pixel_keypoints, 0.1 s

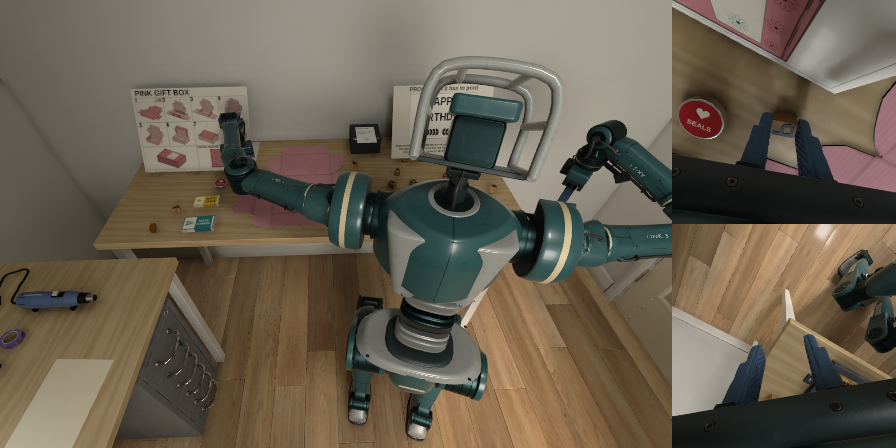R 660 -74 965, 0 68 73, -69 53 -49, 42. L -350 -193 1255, 0 69 72, 96 -20 19, 25. Base. Camera 801, -1 -69 -72

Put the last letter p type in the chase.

R748410500 L400380499411421498402423500
